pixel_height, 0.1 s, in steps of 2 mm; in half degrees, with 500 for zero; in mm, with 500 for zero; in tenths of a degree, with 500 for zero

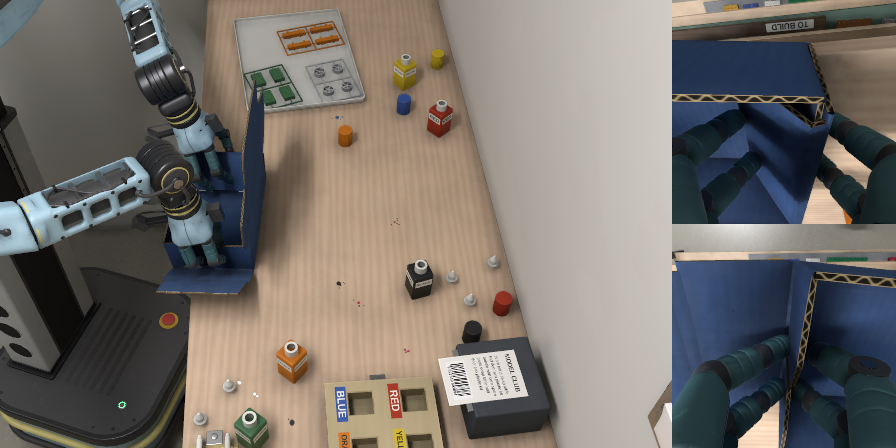R -210 1045 806, 18 98 2, -7 -1 100, 0, tips 19 -1 128, 19 12 132, -19 9 130, -19 -5 130. L -211 1042 1007, 34 94 -2, 3 1 100, 52, tips 18 32 131, 19 -36 131, -19 -25 131, -19 27 131. Base. Camera 1903, 0 77 64, 100 0 0

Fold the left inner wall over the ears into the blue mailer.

R209257427500500501501t500516490i500482493m500490496r500512494 L220168430505500500484t500495499i500510499m500509498r500490498 B500500500
